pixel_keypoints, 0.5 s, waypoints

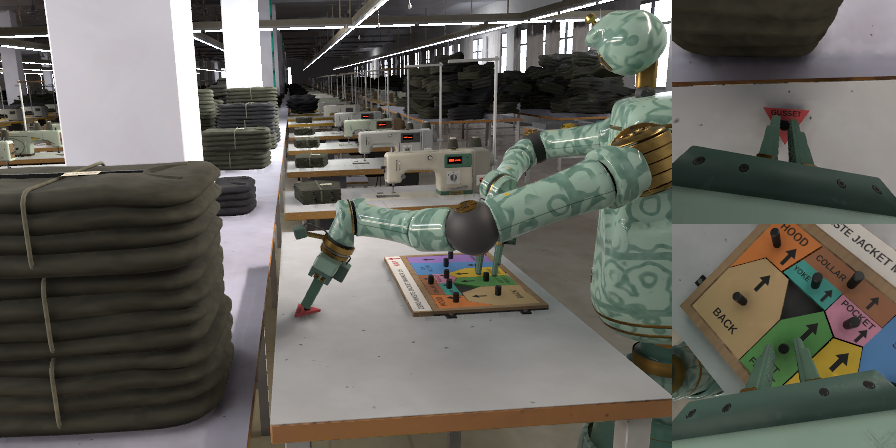R 361 111 1499, -19 96 -21, -88 -7 47, 28. L -59 164 1339, -45 85 29, 20 -22 95, 13. Base. Camera 491, -3 -97 -23

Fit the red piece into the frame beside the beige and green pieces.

R652468502655541503636538503 L516506503493574498491578507 B500500500
